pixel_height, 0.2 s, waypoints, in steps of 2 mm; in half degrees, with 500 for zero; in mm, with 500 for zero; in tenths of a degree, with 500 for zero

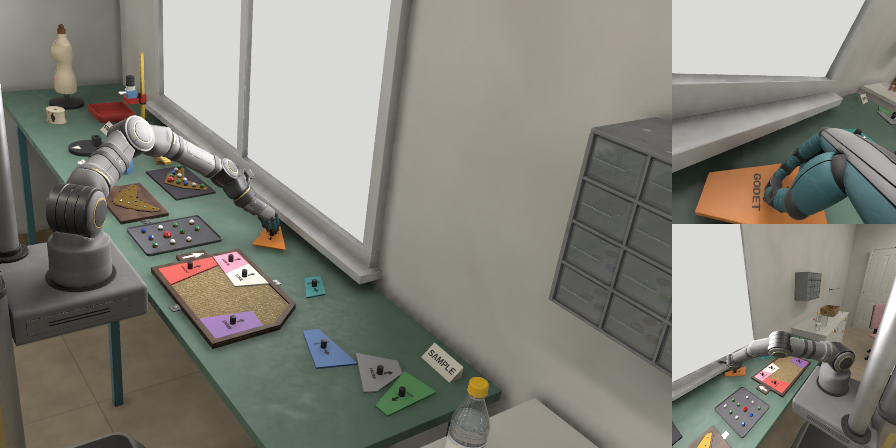R -100 946 1867, 23 92 33, 83 -1 -56, 3, tips 13 28 104, 13 49 105, 5 37 57. Base. Camera 1739, 4 44 90, 100 -9 0

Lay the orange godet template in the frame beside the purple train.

R271216417501499501497t501510497i502491496m500500499 B500500500
